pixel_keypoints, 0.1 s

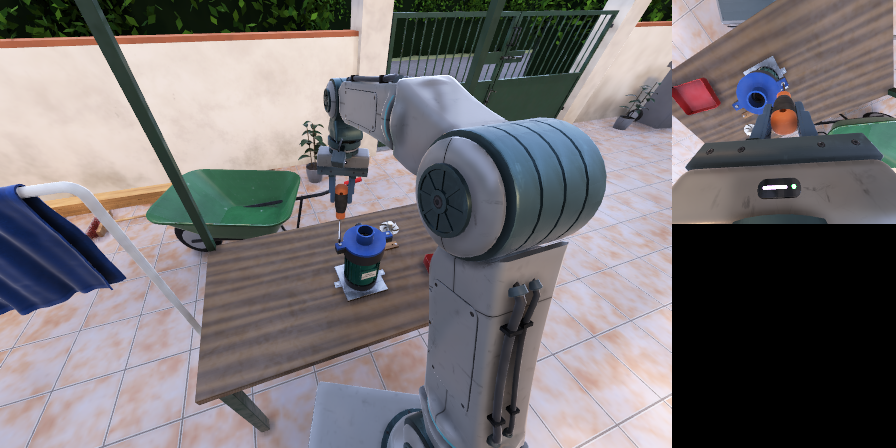R 13 -67 605, -3 75 66, -100 -6 2, 31. Base. Head 7 42. Camera 750, 0 -74 -67

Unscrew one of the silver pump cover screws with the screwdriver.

R506391497510462487496454513 B500500500 E499500
